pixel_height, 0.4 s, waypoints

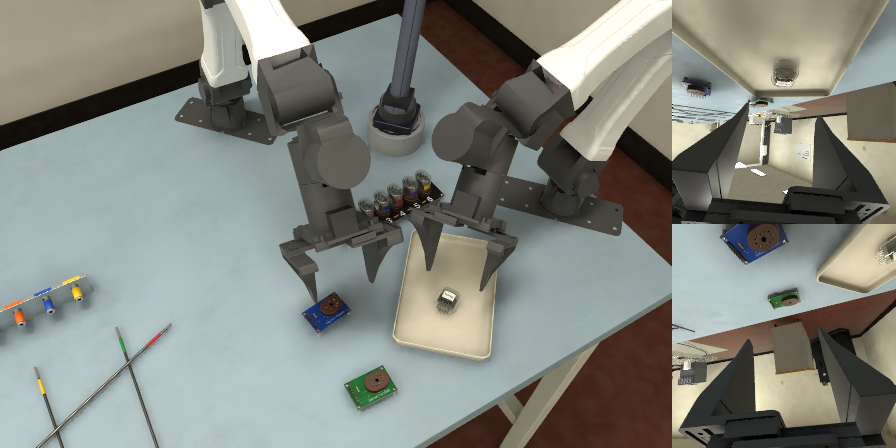R 4 667 421, 24 77 -60, 93 0 38, 75. L 164 719 471, -29 69 -66, 86 -11 -50, 75. Camera 787, 0 79 61, 100 0 0

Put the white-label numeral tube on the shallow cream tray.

R341283120500500500499 L460239121499501503500
